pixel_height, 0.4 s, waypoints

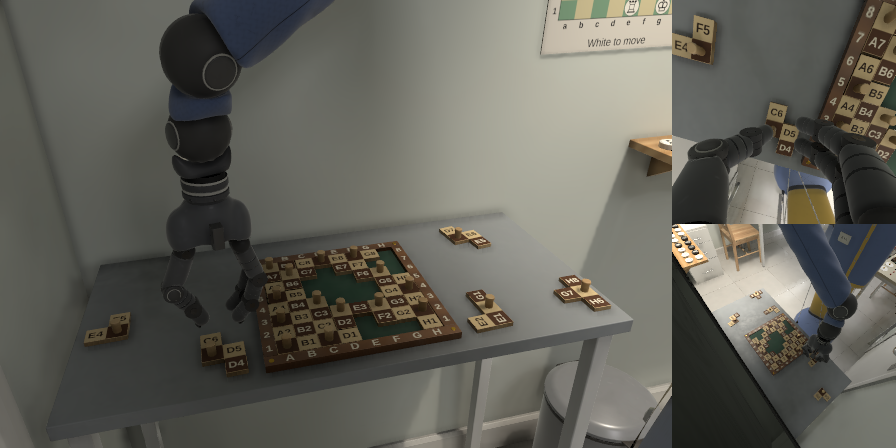R -182 443 614, -4 100 -1, 89 4 44, 28, tips 0 -26 177, 15 25 178, -15 25 178. Camera 514, -1 45 89, 100 2 0

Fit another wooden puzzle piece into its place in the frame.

R203325061501463497501t500499501i500500500m500500500
